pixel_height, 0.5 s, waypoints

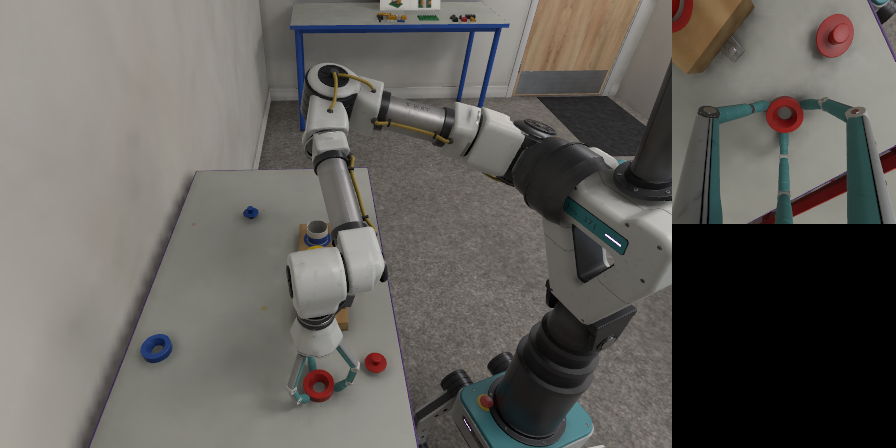R -31 731 402, -1 100 0, 36 0 -93, 53, tips 0 -32 199, 29 18 199, -29 17 199. Base. Camera 745, 0 65 76, 100 0 0

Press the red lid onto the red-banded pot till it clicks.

R316350075500500500483t500545482i443466470m556468470 B500500500
